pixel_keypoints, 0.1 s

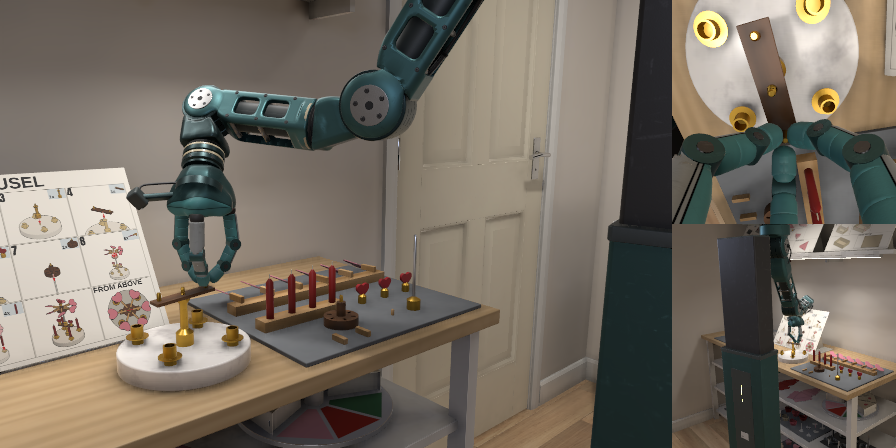R -193 73 868, -2 98 21, -2 -21 98, 6, tips 0 -10 152, 10 6 152, -10 6 152. Base. Camera 1162, 0 -98 -18

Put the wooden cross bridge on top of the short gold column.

R366440497366566491371555503t500493500i505503500m496503500 B500500500
